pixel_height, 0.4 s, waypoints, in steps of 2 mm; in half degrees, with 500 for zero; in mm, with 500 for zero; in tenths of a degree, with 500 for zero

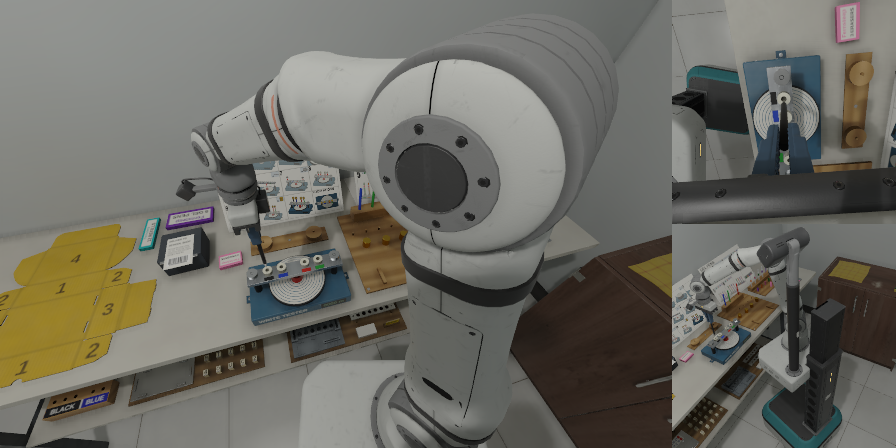R -176 436 364, 0 100 0, -27 0 96, 8. Base. Camera 1544, 0 74 68, 100 0 0

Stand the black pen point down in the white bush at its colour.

R257243540501499500497 B500500500
